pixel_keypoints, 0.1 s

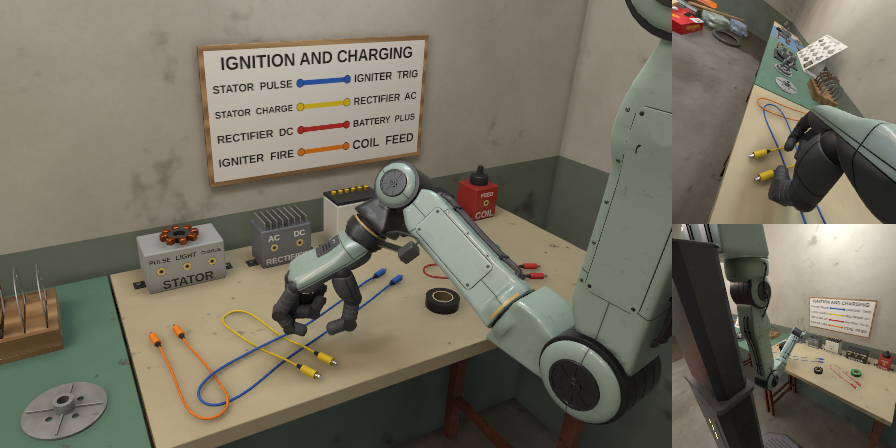R -30 170 855, -4 93 37, -99 1 -13, 15, tips 22 32 129, 23 80 130, 8 52 90, -13 48 80. Base. Camera 562, 1 -91 -42

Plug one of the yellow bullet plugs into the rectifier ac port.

R479571497490674498465676497t500500500i500500500m500500501r500500501 B500500500
